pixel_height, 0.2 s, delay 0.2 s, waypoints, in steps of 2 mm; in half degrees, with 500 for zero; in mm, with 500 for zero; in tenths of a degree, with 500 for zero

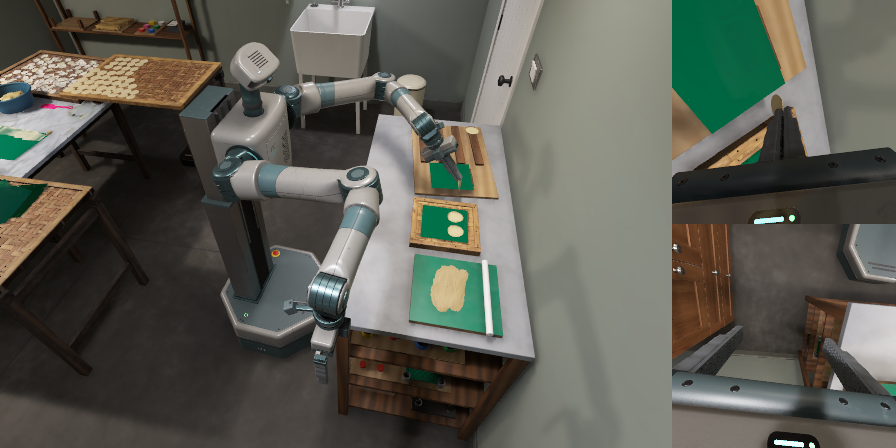R -26 922 440, 0 100 0, 26 0 96, 128. L 464 999 1198, 60 76 -24, 71 -64 -29, 2. Base. Camera 1971, -1 72 69, 100 1 0

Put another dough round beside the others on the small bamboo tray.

R330351525500500500500 L449203486499513498502 B500500501
